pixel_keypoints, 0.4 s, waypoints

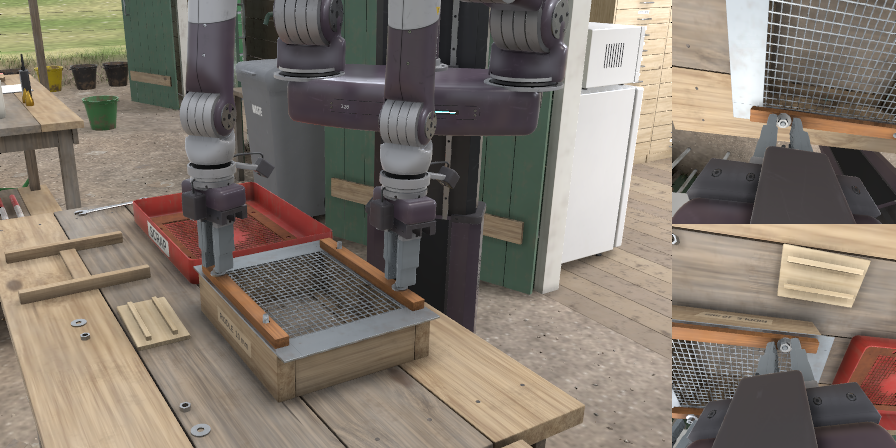R -181 55 1081, 0 94 34, -73 -23 64, 21. L 94 72 1033, -1 94 34, -45 -31 84, 21. Base. Camera 532, 0 -94 -34

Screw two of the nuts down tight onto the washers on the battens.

R377439500 L566454500555564500570579500 B500500500
